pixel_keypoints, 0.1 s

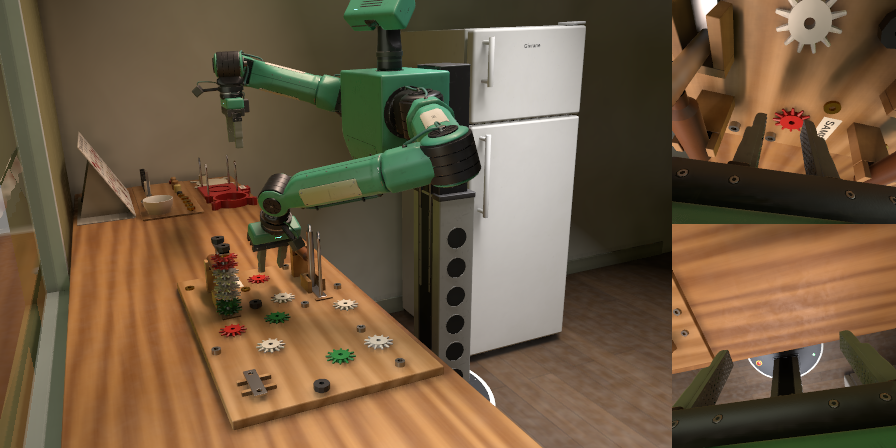R -285 -236 1710, 4 95 30, -32 -27 91, 110. L -152 92 1413, -14 74 66, -90 17 -39, 35. Base. Camera 580, -4 -95 -30

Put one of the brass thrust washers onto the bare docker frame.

R395310500403380500395370500 L441499503420561496444552504 B500500500
